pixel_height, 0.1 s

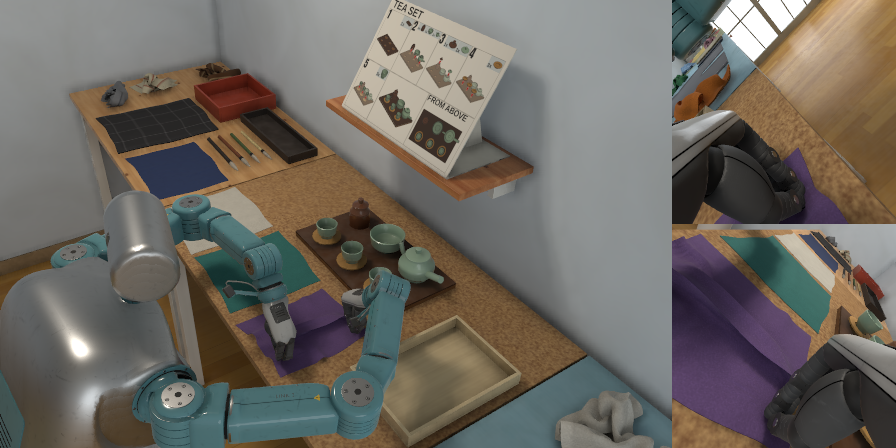R 54 1085 1079, 0 100 1, -51 -1 86, 0, tips 12 39 122, 19 45 124, 5 61 123. L -111 1084 985, 1 100 0, -50 1 87, 0, tips 14 -35 123, 20 -43 123, 6 -42 123. Base. Camera 1098, 1 59 81, 100 -1 0

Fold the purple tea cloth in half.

R353328009500500500500t506519493i499485493m500498500 L281357012500500500500t504478491i498513494m499504498 B500500500
